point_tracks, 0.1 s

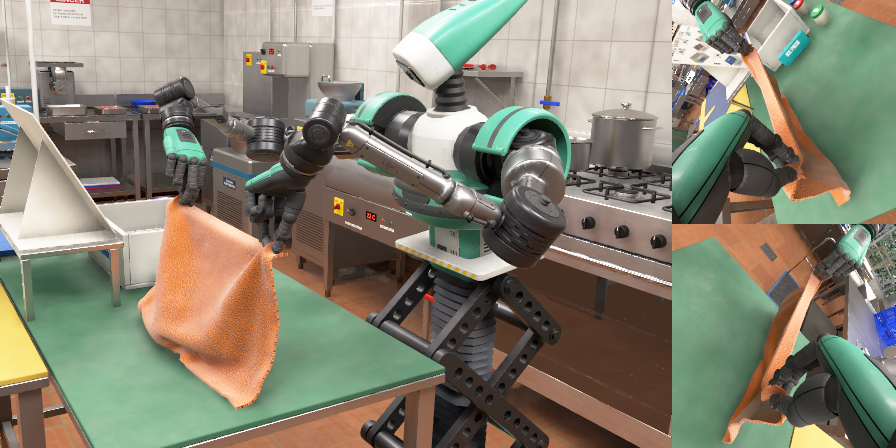R -294 -50 1393, -19 97 14, 55 22 -81, 1, tips 15 35 125, 24 50 125, 7 51 125, -10 43 56, -22 42 51. L -95 30 1104, -18 97 13, 55 21 -81, 0, tips 14 -38 125, 25 -50 126, 6 -52 125, -10 -43 56, -22 -42 51. Base. Camera 548, 3 -97 -24
0: (194.5, 136.8, 1.376)
1: (182.7, 196.5, 1.402)
2: (186.8, 198.6, 1.385)
3: (0.015, 0.035, 0.125)
4: (0.024, 0.050, 0.125)
5: (0.007, 0.051, 0.125)
6: (-0.010, 0.043, 0.056)
7: (-0.022, 0.042, 0.051)
10: (286.7, 165.7, 1.088)
11: (276.6, 243.6, 1.096)
12: (270.4, 240.6, 1.112)
13: (0.014, -0.038, 0.125)
14: (0.025, -0.050, 0.126)
15: (0.006, -0.052, 0.125)
16: (-0.010, -0.043, 0.056)
17: (-0.022, -0.042, 0.051)
base: (0.000, 0.000, 0.000)

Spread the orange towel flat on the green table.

0: (212.1, 153.4, 1.405)
1: (203.8, 211.9, 1.434)
2: (207.9, 214.0, 1.418)
3: (0.020, 0.070, 0.107)
4: (0.019, 0.034, 0.117)
5: (0.004, 0.035, 0.116)
7: (-0.021, 0.042, 0.051)
10: (307.4, 186.0, 1.115)
11: (301.1, 261.9, 1.128)
12: (294.7, 258.6, 1.144)
13: (0.020, -0.075, 0.106)
14: (0.019, -0.033, 0.118)
15: (0.005, -0.037, 0.116)
